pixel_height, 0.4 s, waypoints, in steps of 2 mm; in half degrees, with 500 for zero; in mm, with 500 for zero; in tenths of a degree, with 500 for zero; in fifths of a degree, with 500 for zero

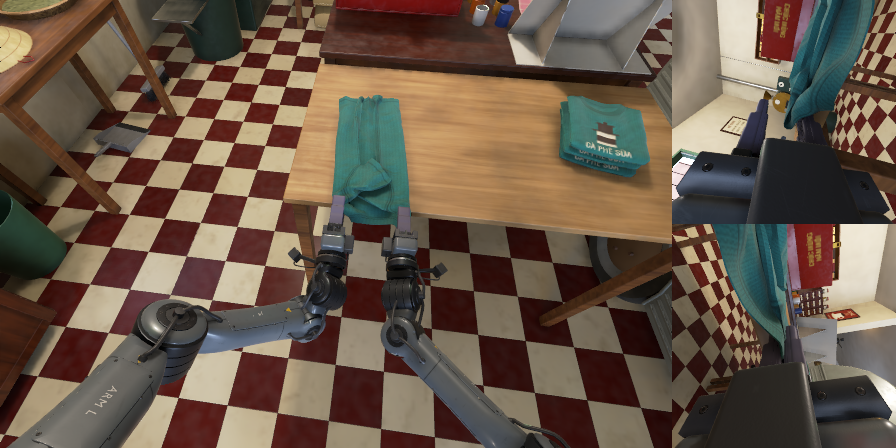R 162 643 431, 13 0 99, 0 -100 0, 7. L 7 626 445, 13 -16 98, 2 99 16, 37. Base. Head 8 58. Camera 1436, 0 85 53, 100 0 0

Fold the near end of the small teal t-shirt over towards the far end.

R402213397501500500499 L338206404517500497500 B500500500 E499500
